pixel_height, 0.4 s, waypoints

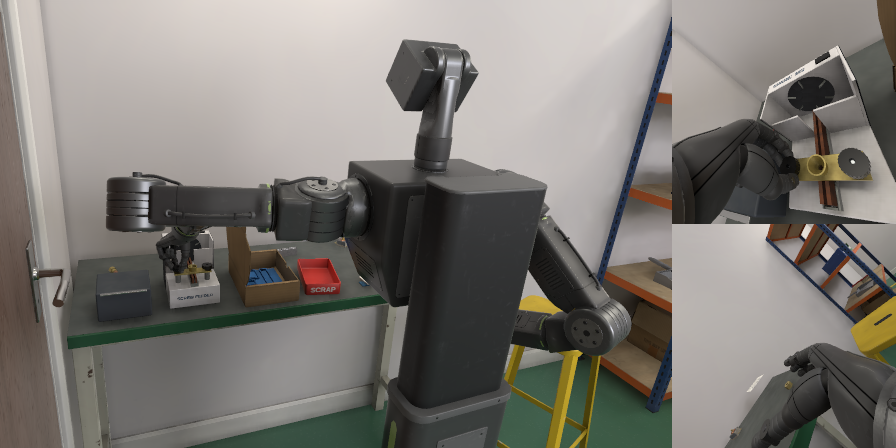R 334 563 1222, -64 -6 76, 77 -4 64, 81, tips 13 -10 103, 18 89 104, 3 90 105, -11 90 102, -24 88 86. L -355 554 1126, 2 100 -1, 81 -2 -58, 16, tips 12 -25 104, 20 -55 105, 5 -53 104, -8 -34 48, -18 -34 43. Base. Camera 653, 3 34 94, 100 -8 0

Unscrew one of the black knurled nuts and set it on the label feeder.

R440272090500500500500i500500500r500500500 L178265100500423500485t504480492i498509497m500509496r500499499l500499499 B500500500
